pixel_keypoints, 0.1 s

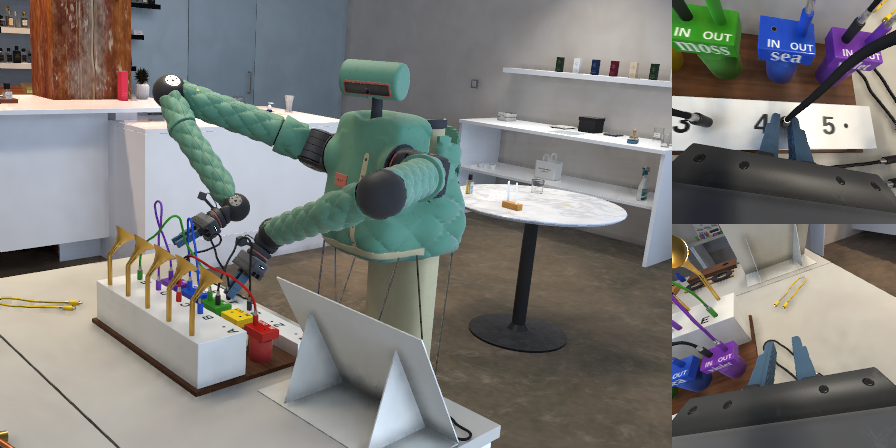R -474 53 2192, -78 51 -36, -53 -24 81, 23. L -298 193 2057, -58 80 -14, -53 -25 81, 13. Base. Camera 780, 6 -97 -25

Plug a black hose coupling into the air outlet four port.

R374494498344529496338522500 L419549499391596502397605496 B500500500
